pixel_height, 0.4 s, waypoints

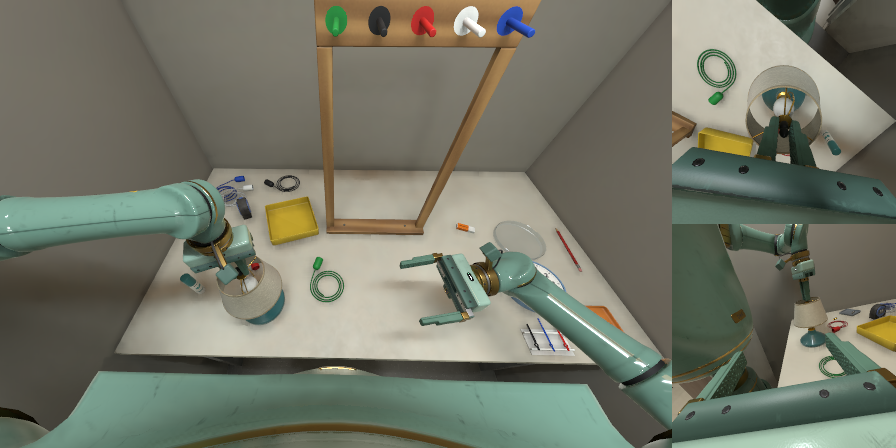R 163 450 171, -99 8 -14, -14 3 99, 110. L -216 458 218, 0 100 -1, -93 0 -36, 16. Base. Camera 670, 0 80 61, 100 0 0

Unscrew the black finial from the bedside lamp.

R414289220 L238270211500504500510
